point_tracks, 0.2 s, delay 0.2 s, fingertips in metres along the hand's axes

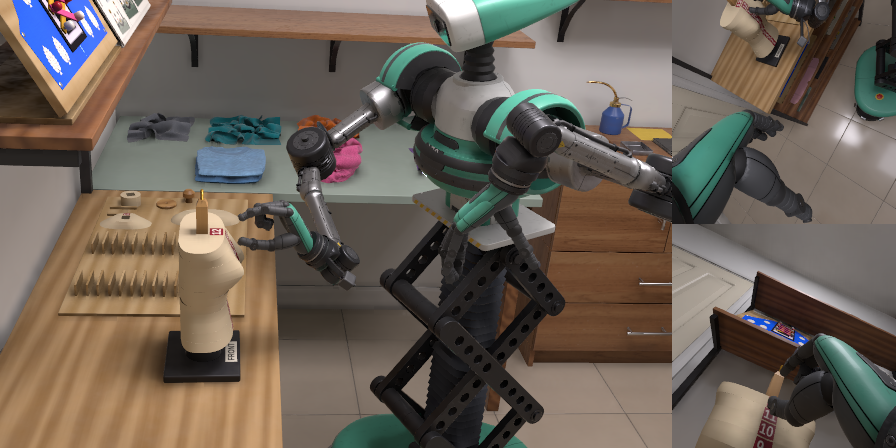R -162 9 1499, -93 10 -37, 6 -91 -40, 18, tips 16 24 124, 15 70 125, 7 44 74, -10 40 66, -22 39 59. L 231 61 1232, 27 92 27, 88 -13 -46, 96, tips 15 12 123, 21 -106 124, 4 -106 125, -13 -107 122, -28 -104 102. Base. Camera 910, 6 -91 -41
0: (307.6, 221.2, 1.543)
1: (244.5, 237.4, 1.507)
2: (244.9, 218.1, 1.491)
3 thumb: (0.016, 0.024, 0.124)
4 index: (0.015, 0.070, 0.125)
5 middle: (0.007, 0.044, 0.074)
6 ring: (-0.010, 0.040, 0.066)
7 little: (-0.022, 0.039, 0.059)
10: (473.6, 188.5, 1.199)
11: (531.2, 260.7, 1.205)
12: (455.0, 268.8, 1.258)
13 thumb: (0.015, 0.012, 0.123)
14 index: (0.021, -0.106, 0.124)
15 middle: (0.004, -0.106, 0.125)
16 ring: (-0.013, -0.107, 0.122)
17 little: (-0.028, -0.104, 0.102)
base: (0.000, 0.000, 0.000)

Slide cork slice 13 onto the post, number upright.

0: (318.7, 197.7, 1.569)
1: (258.1, 216.5, 1.532)
2: (257.8, 197.6, 1.516)
3 thumb: (0.015, 0.023, 0.124)
5 middle: (0.007, 0.043, 0.074)
7 little: (-0.021, 0.040, 0.059)
10: (473.7, 188.5, 1.199)
11: (531.3, 260.7, 1.205)
12: (455.1, 268.8, 1.258)
